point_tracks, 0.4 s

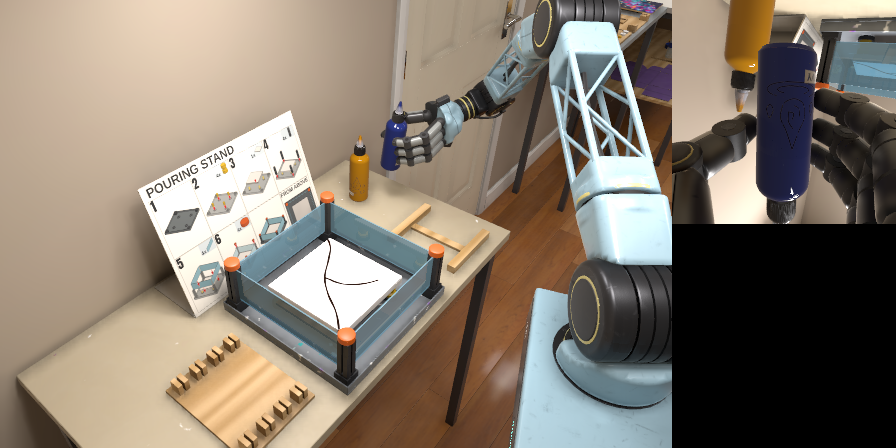R 150 -205 1397, -90 44 -9, 39 66 -64, 46, tips 0 -36 176, 30 34 178, 0 34 178, -30 33 178. Base. Camera 897, 0 -78 -62
0: (438.1, 119.9, 1.408)
1: (389.6, 132.7, 1.419)
2: (401.8, 147.9, 1.376)
3: (0.000, -0.036, 0.176)
4: (0.030, 0.034, 0.178)
5: (0.000, 0.034, 0.178)
6: (-0.030, 0.033, 0.178)
base: (0.000, 0.000, 0.000)

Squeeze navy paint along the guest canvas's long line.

0: (427.4, 109.4, 1.345)
1: (378.0, 121.1, 1.335)
2: (388.3, 138.6, 1.321)
3: (0.000, -0.029, 0.175)
4: (0.030, 0.030, 0.177)
5: (0.000, 0.030, 0.177)
6: (-0.030, 0.030, 0.178)
